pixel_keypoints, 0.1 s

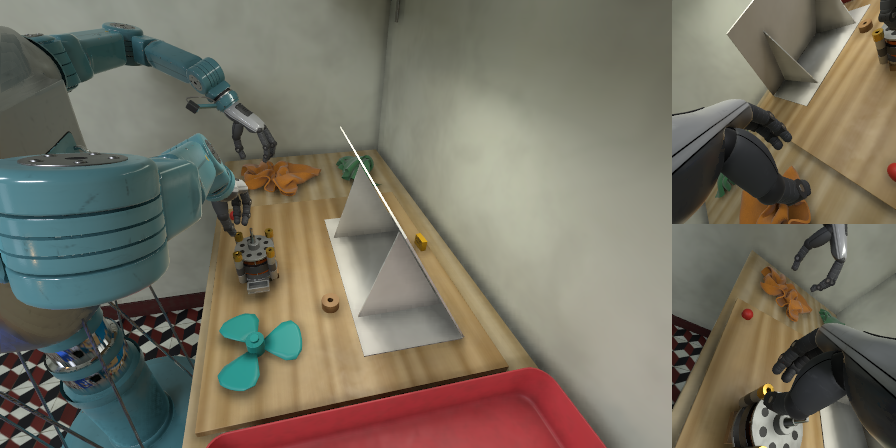R -211 1 687, -1 80 60, 19 -59 79, 23, tips 15 28 124, 23 66 126, 6 66 125. L -224 -188 889, 0 81 59, -98 -12 16, 53, tips 15 -13 124, 24 -80 125, 6 -81 125. Base. Camera 547, 1 -80 -60

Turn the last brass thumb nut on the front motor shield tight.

R389425498397511494404490502t500501500i500499500m500500500 L411331501407395500430398501t500500500i500500500m500501500 B500500500
